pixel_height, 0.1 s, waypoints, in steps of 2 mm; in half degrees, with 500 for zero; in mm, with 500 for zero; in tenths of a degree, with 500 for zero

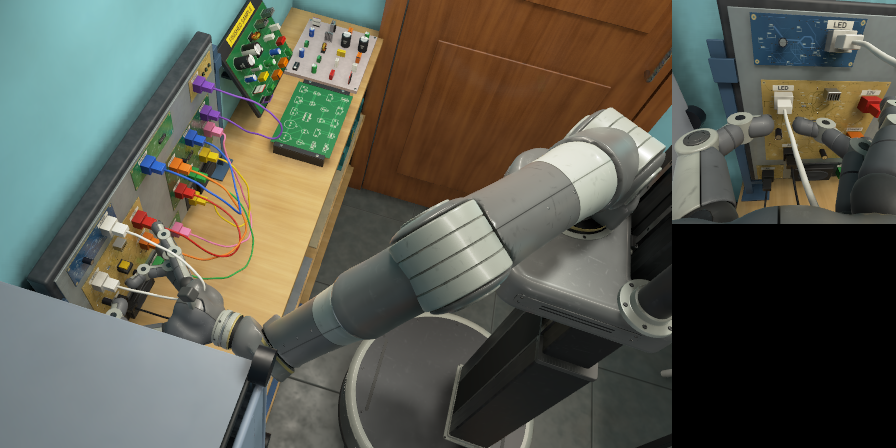R -255 855 415, -94 6 33, 33 2 94, 21, tips 0 -24 157, 30 118 163, 0 20 160, -30 113 166. Base. Camera 1946, 10 83 56, 99 -11 0

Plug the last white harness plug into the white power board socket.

R141302536503498499501t500500500i500507495m500499500r500511492 B500500499
